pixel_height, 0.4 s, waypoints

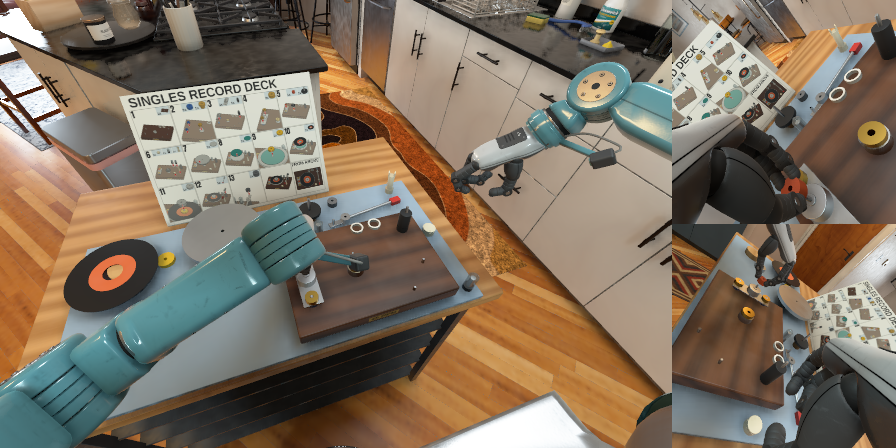R 271 389 417, 0 100 0, -99 0 13, 20, tips 16 22 106, 17 72 107, 7 43 74. L -56 441 298, -2 100 0, 13 1 -99, 13, tips 15 -34 124, 24 -61 125, 5 -62 125. Base. Head -18 49. Camera 560, 0 75 66, 100 0 0

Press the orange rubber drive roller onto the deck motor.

R476194171500500500501t500500500i500500500m500500499 L304265114503500500488t504468484i497517493m500518490
